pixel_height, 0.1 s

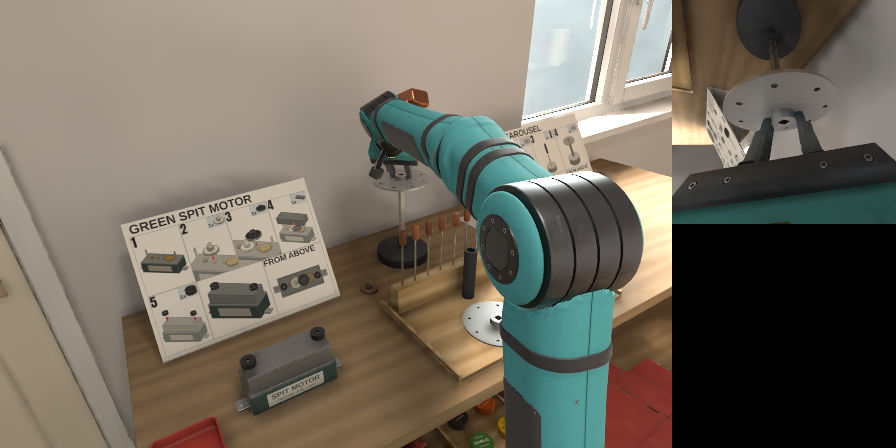R 131 406 1041, 22 79 57, -93 0 36, 31. Base. Camera 651, -4 46 89, 100 8 0

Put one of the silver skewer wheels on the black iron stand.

R400178229500500500469 B500500500
